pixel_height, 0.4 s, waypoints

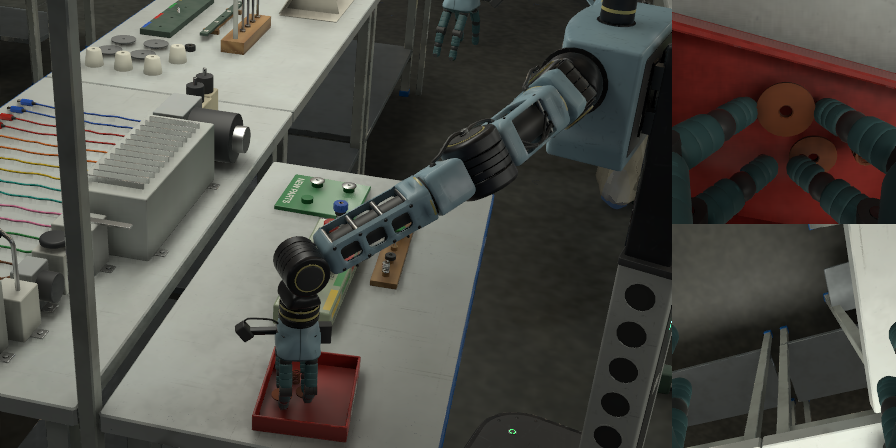R 303 696 2148, 0 100 0, -48 0 -88, 112, tips 19 -66 131, 19 66 131, -19 66 131, -19 -66 131. L -8 958 1243, -1 100 0, -12 0 99, 29, tips 18 23 131, 19 -22 131, -19 -11 128, -19 9 129. Base. Camera 981, 3 47 88, 100 -6 0

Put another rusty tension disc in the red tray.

R456044285500500500500 L295376048500500500513t500505500i500493500m500485502r500516502 B500500500
